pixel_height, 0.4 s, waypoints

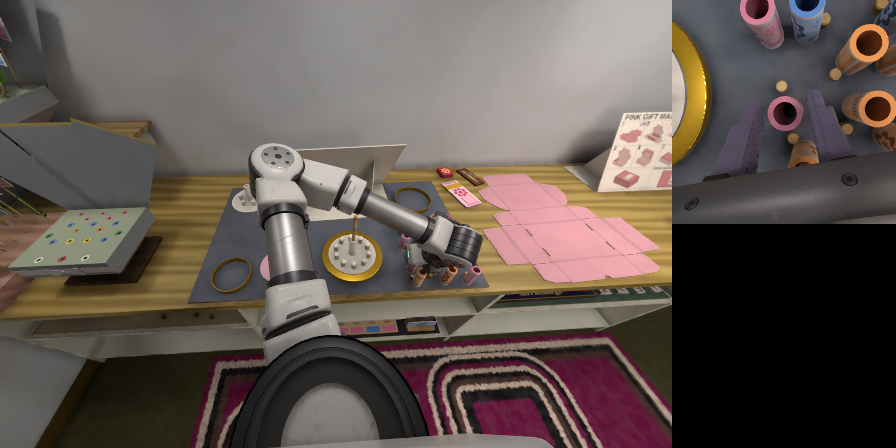R 227 538 356, -2 88 47, 100 0 5, 36. Base. Head -3 48. Camera 614, 0 74 67, 100 0 0

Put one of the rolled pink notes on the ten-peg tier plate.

R414258068500500499485 B500500500
